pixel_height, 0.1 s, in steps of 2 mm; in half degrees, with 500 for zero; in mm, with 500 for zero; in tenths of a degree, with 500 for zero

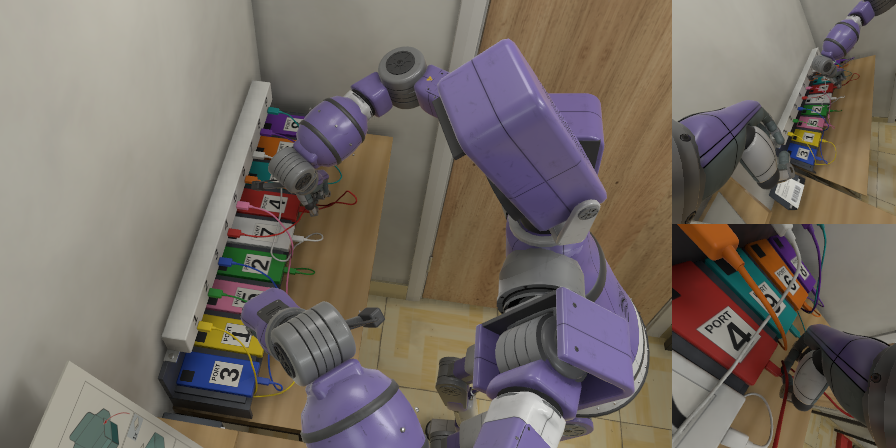R -44 1167 863, 20 95 -23, 16 20 97, 0, tips 12 39 108, 20 50 108, 7 46 63, -10 43 56. L -70 814 380, 0 100 0, 58 0 -82, 5, tips 17 -32 106, 18 -62 108, 6 -43 74, -10 -41 66. Base. Camera 2078, 0 82 58, 100 0 0

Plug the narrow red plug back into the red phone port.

R314210455500500500501t507517490i503486489m500500500r500500500 L283340632t500500501i500500499m500500500r500500500 B500500500
